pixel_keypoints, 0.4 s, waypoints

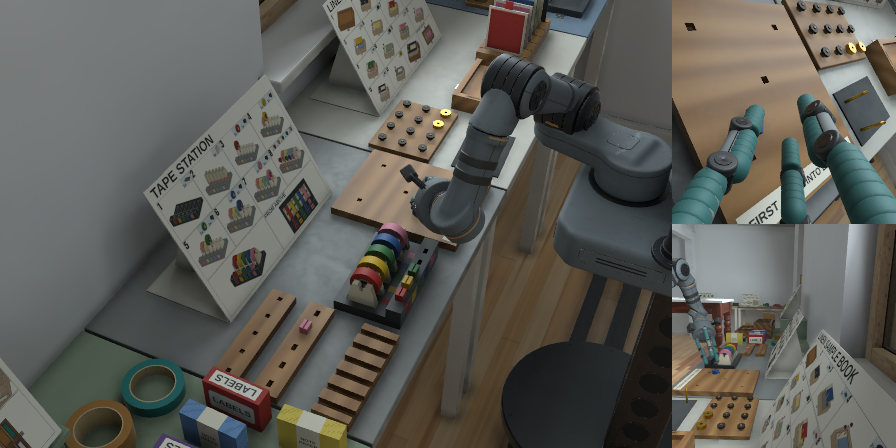R 185 -60 1784, -8 -16 98, 2 -99 -16, 36. Base. Camera 1232, -1 -74 -67

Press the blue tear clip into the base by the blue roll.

R617466512586470506582432501 B500500500
